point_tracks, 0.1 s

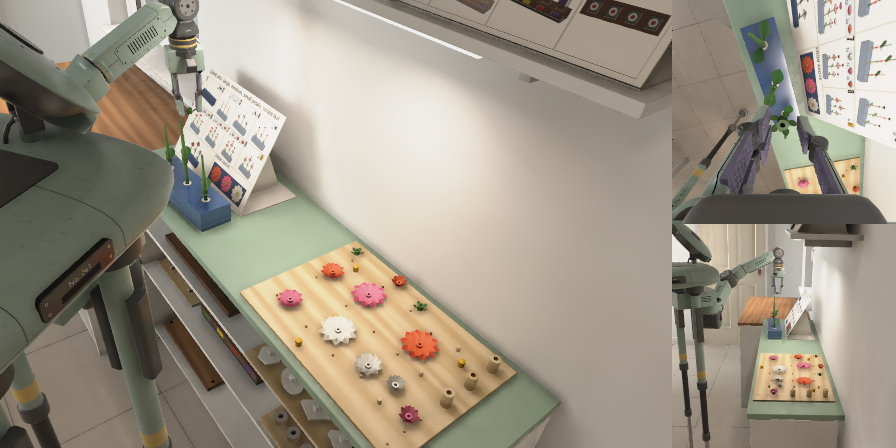R -369 -299 1351, -6 81 58, 91 -20 37, 32. Base. Camera 878, 7 -80 -59
0: (183.5, 57.0, 1.281)
1: (178.1, 105.5, 1.341)
2: (198.7, 103.1, 1.361)
base: (0.000, 0.000, 0.000)

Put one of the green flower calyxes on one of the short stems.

0: (172.6, 53.3, 1.315)
1: (168.5, 100.5, 1.377)
2: (187.0, 98.5, 1.394)
